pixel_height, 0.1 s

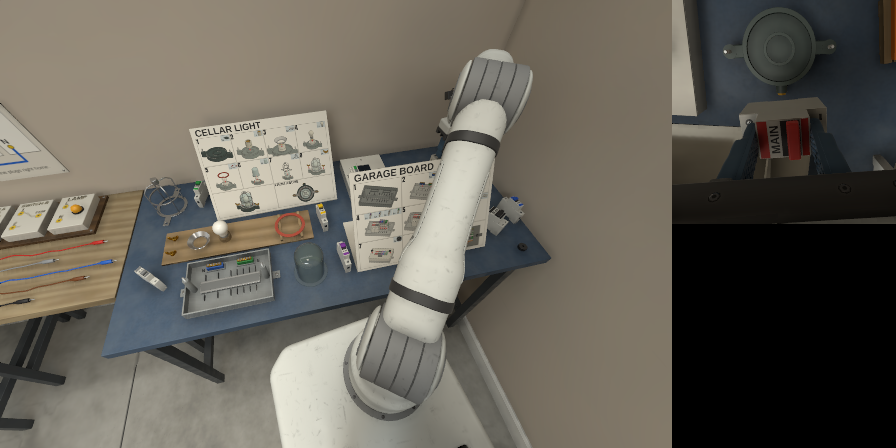R 359 578 732, -3 100 4, 94 1 35, 44. Base. Head -19 53. Camera 758, 0 80 60, 100 0 0

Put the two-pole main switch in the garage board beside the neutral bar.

R427151181498514499489
